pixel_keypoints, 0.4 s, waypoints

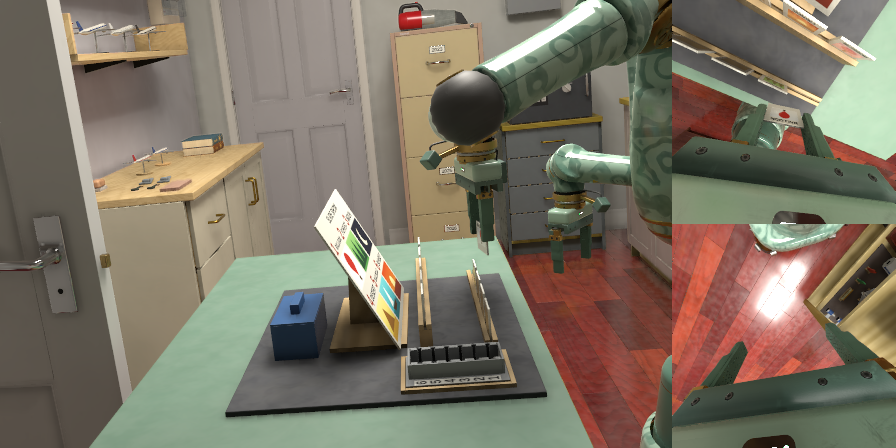R 514 78 1664, 11 97 22, -70 23 -67, 110. L 244 10 1283, 11 97 22, -13 -21 97, 49. Base. Camera 1271, -11 -97 -22

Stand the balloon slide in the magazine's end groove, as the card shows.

R731472500 L642413427634522422670525440 B500500500
